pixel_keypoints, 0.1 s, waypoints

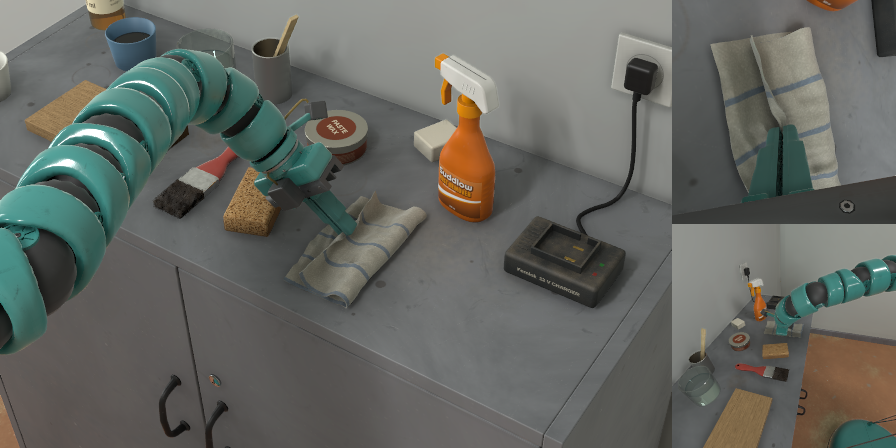R 11 1 1488, 63 67 40, 66 -18 -73, 2. Camera 1015, -4 -75 -66

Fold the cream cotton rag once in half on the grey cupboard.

R445402500497497502505494504
